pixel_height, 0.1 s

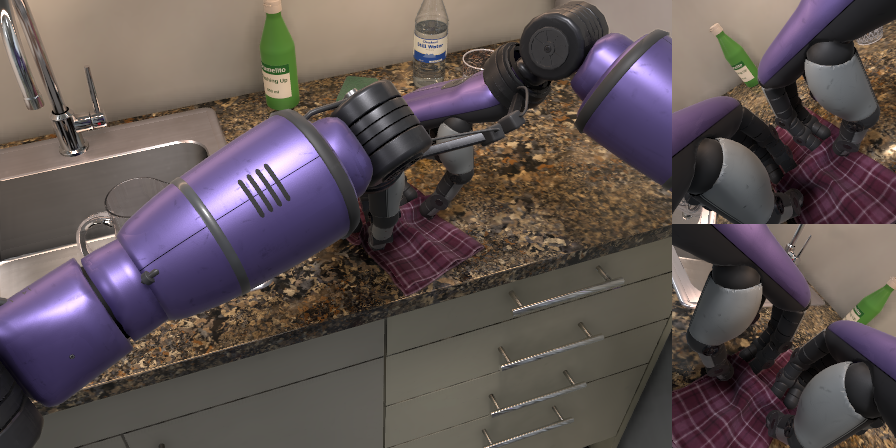R 102 688 805, -8 99 -7, -81 -2 59, 17, tips 28 65 214, 40 108 217, 11 108 217, -17 71 105, -37 71 95. L 23 688 745, 9 99 7, 36 3 -93, 21, tips 27 -61 215, 40 -106 218, 11 -110 217, -17 -71 108, -37 -70 97. Camera 713, -3 67 74, 100 4 0

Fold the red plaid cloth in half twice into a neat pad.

R419201023500500500502t499496502i500500501m500499501r499501495l500501496 L369229023499500500505t499505502i501499501m500500502r499499495l501499496
